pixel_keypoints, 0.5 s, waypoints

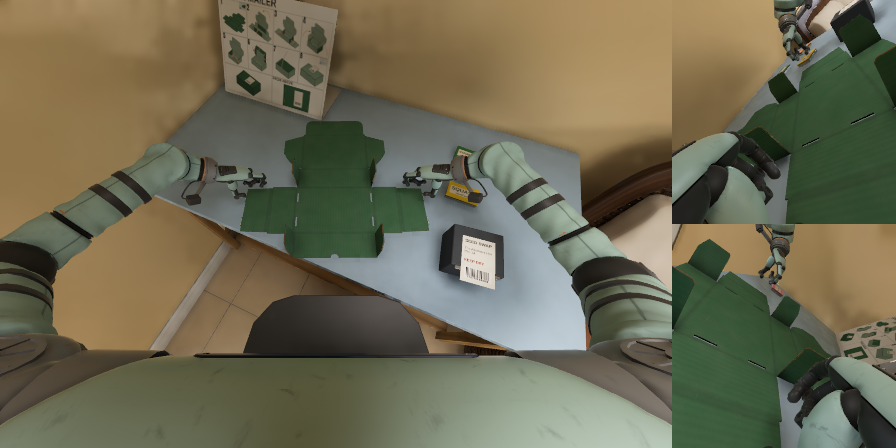R 226 -95 642, -22 45 86, -88 -47 2, 28, tips 13 11 91, 13 67 91, 5 36 63. L -233 -92 639, 22 45 87, -87 48 -3, 29, tips 13 -11 91, 13 -67 91, 6 -37 62. Base. Head 0 57. Camera 1338, 0 -42 -91

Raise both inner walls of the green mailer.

R611427524594473520576460519t500500500i500500500m501500500 L384429525405473520418464520t500500499i500500500m500500500 B500500500
